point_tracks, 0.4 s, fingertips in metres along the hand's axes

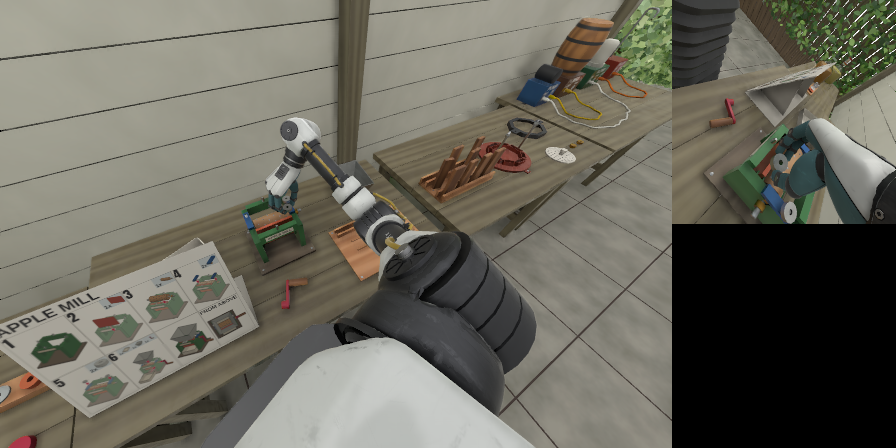R -152 -55 712, -4 60 80, -70 55 -45, 20, tips 15 29 124, 24 64 125, 6 63 125, -10 43 56, -22 42 51. Base. Head -50 51. Camera 1495, 1 -62 -79
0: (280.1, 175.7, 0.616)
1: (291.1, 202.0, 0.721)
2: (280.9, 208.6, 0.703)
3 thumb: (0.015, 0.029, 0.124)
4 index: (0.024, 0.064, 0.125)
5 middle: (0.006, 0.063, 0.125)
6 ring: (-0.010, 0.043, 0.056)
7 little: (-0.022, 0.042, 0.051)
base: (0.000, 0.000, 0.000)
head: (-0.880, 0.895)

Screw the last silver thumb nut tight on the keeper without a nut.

0: (243.5, 173.0, 0.618)
1: (258.7, 201.4, 0.718)
2: (251.0, 204.7, 0.709)
3 thumb: (0.016, 0.048, 0.118)
4 index: (0.023, 0.056, 0.122)
5 middle: (0.006, 0.054, 0.121)
6 ring: (-0.010, 0.044, 0.055)
head: (-0.878, 0.894)
